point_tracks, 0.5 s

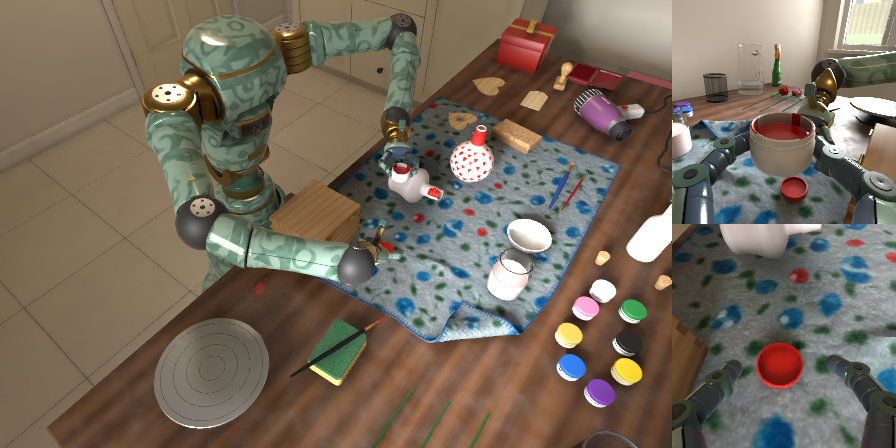R 97 42 849, 39 -14 91, 88 35 -32, 50, tips 0 -30 96, 0 30 97. L 128 -102 850, -4 75 -66, -100 -2 4, 28, tips 0 19 96, 0 -20 96. Camera 1463, 0 -67 -75
0: (364.0, 256.8, 0.739)
1: (367.8, 238.0, 0.860)
2: (399.9, 250.7, 0.838)
3: (0.000, -0.030, 0.096)
4: (0.000, 0.030, 0.097)
10: (395.8, 135.3, 0.930)
11: (386.8, 171.8, 0.851)
12: (411.2, 172.3, 0.850)
13: (0.000, 0.019, 0.096)
14: (0.000, -0.020, 0.096)

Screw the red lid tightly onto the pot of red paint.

0: (358.4, 259.9, 0.745)
1: (365.6, 237.8, 0.864)
2: (397.1, 251.5, 0.840)
3: (0.000, -0.031, 0.096)
10: (395.8, 135.4, 0.930)
11: (390.5, 171.8, 0.851)
12: (407.4, 172.2, 0.850)
13: (0.000, -0.010, 0.080)
14: (0.000, 0.020, 0.069)
